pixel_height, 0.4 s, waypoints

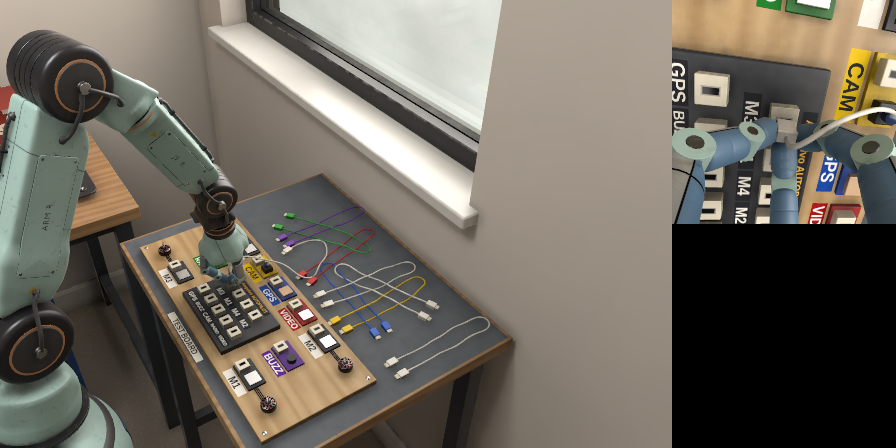R -215 875 959, 1 98 18, 98 -5 20, 5, tips 0 -12 145, 8 11 145, -5 3 141. Base. Camera 934, 0 61 79, 100 0 0

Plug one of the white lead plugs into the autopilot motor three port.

R232277052487497520495t500513494i486486491m506496496
